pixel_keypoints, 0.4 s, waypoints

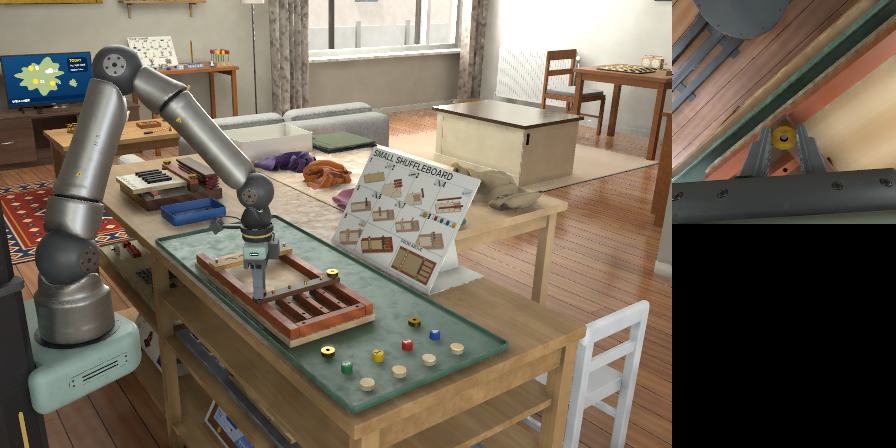R -166 143 1426, 0 94 34, 2 -34 94, 26. Base. Camera 693, 0 -94 -34

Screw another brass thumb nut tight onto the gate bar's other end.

R421520500422599509425593491 B500500500
